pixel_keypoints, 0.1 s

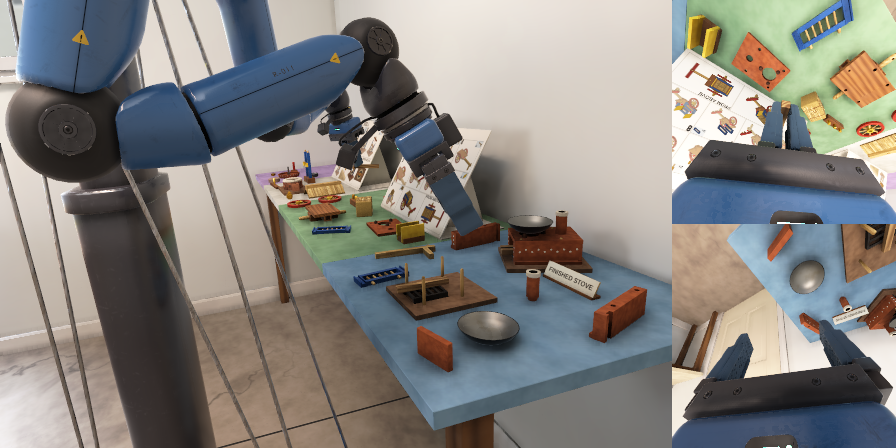R 155 -17 561, 54 82 19, 7 -27 96, 94. L 55 -179 1266, 31 86 40, -66 -10 74, 11. Base. Camera 376, -9 -96 -27

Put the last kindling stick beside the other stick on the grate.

R573357499630496499613464500 L514341453524405450530405454 B500500500
